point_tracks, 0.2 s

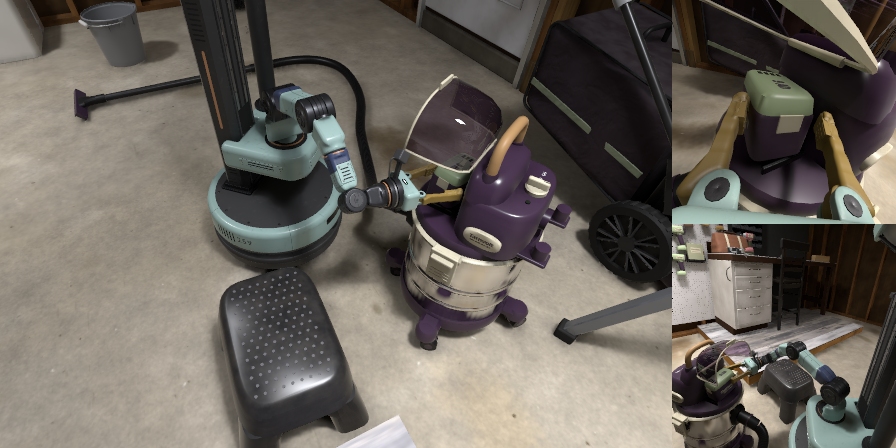R 243 -96 898, 93 -22 29, 36 69 -63, 80. Camera 1038, -1 -68 -73
0: (395.6, 190.8, 0.863)
1: (431.6, 167.1, 0.929)
2: (455.3, 194.9, 0.866)

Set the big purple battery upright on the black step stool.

0: (388.2, 190.0, 0.860)
1: (429.2, 170.3, 0.917)
2: (446.2, 193.2, 0.865)
